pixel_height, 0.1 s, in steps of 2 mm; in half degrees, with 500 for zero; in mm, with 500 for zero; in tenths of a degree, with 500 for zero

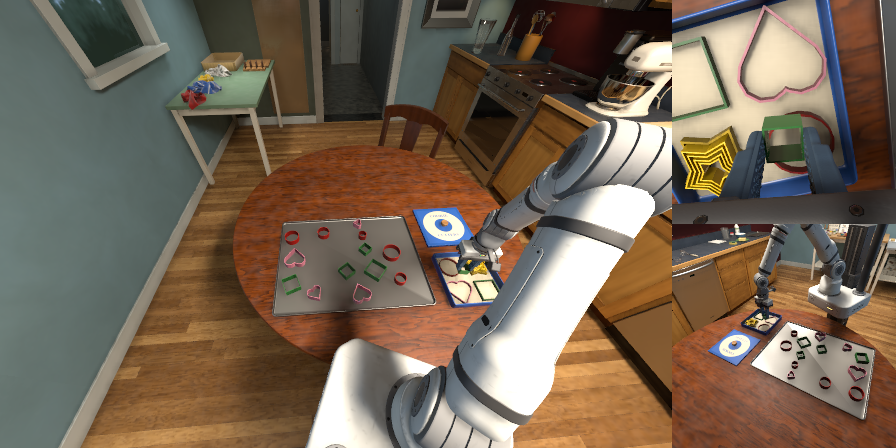R 449 682 404, -1 100 1, -100 -1 9, 29. Base. Camera 1517, 0 75 66, 100 0 0

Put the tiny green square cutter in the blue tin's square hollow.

R481274414499492499496 B500500500
